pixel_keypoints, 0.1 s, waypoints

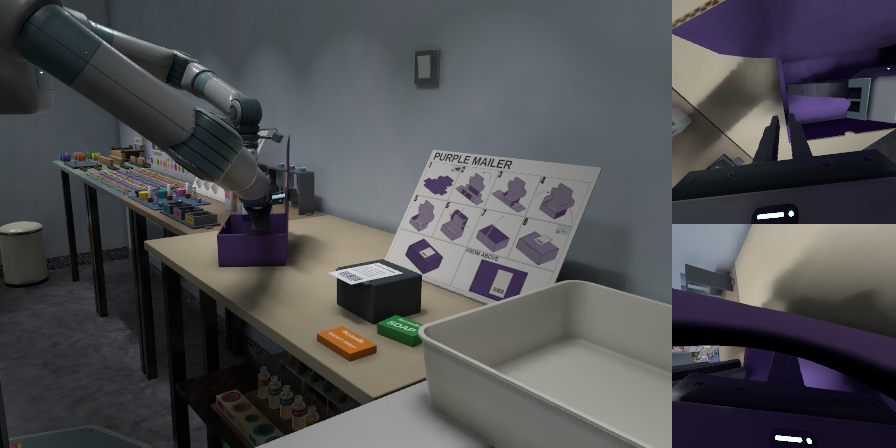R -188 34 1504, -1 45 89, 8 89 -45, 0. L -238 -40 1514, 0 98 21, 6 21 -98, 17. Base. Camera 386, 0 -98 -22

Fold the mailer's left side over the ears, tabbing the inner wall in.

R424465468430494470430504470 L411402499413470498414466503 B500500499
